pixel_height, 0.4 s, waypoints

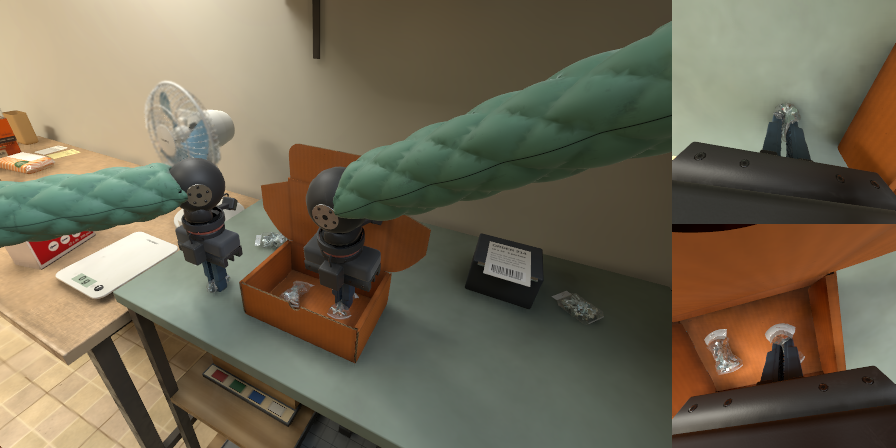R 24 409 417, 7 99 12, 88 -1 -47, 3. L -220 439 489, 0 100 0, 89 0 -46, 8. Base. Camera 452, 1 52 85, 100 -3 0

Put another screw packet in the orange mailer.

R343308021500500500497 L216282013500500500499 B500500500
